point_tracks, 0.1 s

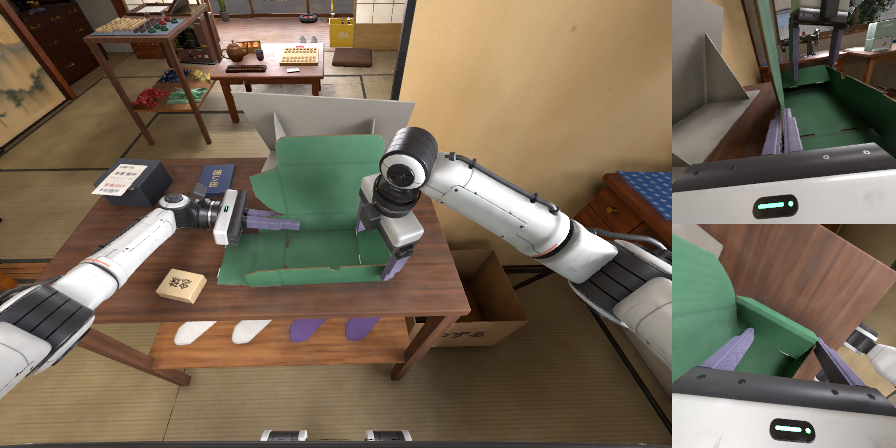R 80 53 560, -5 53 85, 37 80 -48, 110. L -98 -3 630, 98 10 18, 4 77 -63, 3. Base. Head 0 50. Camera 1277, 0 -64 -77
0: (385.0, 216.9, 0.458)
1: (360.4, 223.4, 0.591)
2: (387.3, 275.9, 0.529)
10: (241.0, 216.7, 0.608)
11: (293.5, 225.6, 0.623)
12: (294.1, 218.2, 0.637)
base: (0.000, 0.000, 0.000)
head: (0.000, 0.873)

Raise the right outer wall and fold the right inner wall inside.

0: (390.0, 221.7, 0.461)
1: (361.1, 229.4, 0.592)
2: (396.9, 277.7, 0.534)
10: (242.0, 217.0, 0.609)
11: (294.3, 226.3, 0.623)
12: (294.9, 219.7, 0.636)
head: (-0.003, 0.872)
